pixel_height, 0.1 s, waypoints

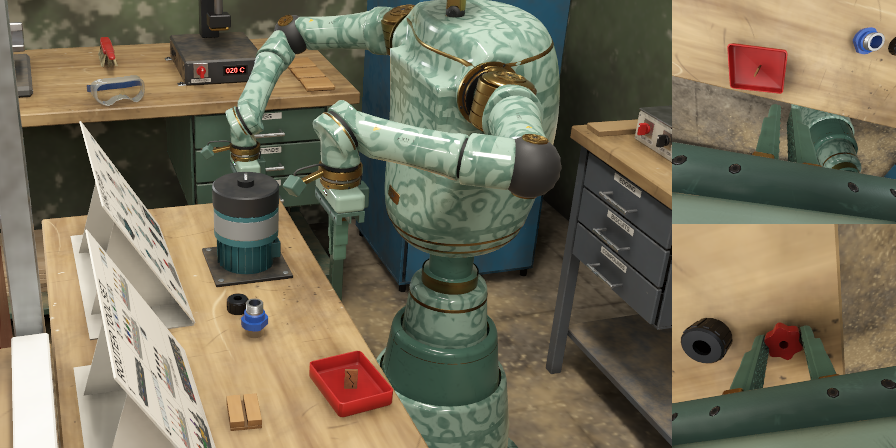R -176 962 2016, 0 100 0, -29 0 96, 37. L 29 738 1388, 0 100 0, -32 0 95, 10. Base. Camera 979, 2 45 90, 100 -4 0

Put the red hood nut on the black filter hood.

R244204017500501500464 L337248241500500501501 B500500500
